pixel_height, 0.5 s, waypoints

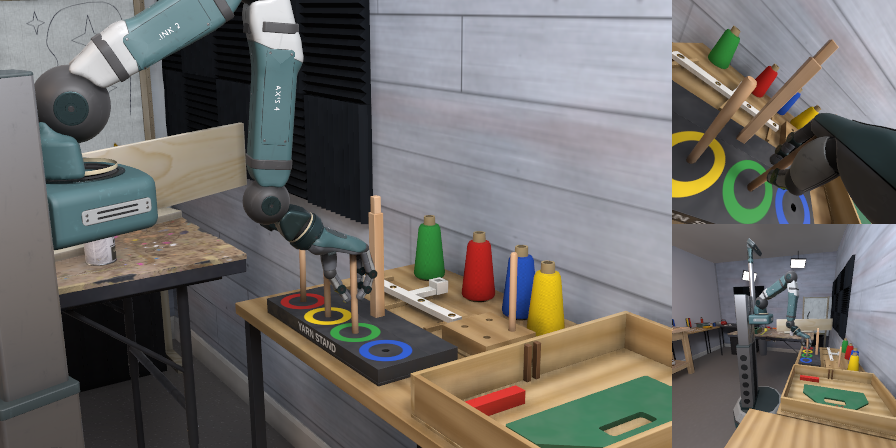R 17 508 1423, 18 98 5, 94 -19 30, 6, tips 16 34 125, 24 54 126, 6 55 126. Base. Camera 612, -1 26 97, 100 3 0

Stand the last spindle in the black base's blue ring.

R357239200500501500525t499490500i500515500m500515500 B499500500
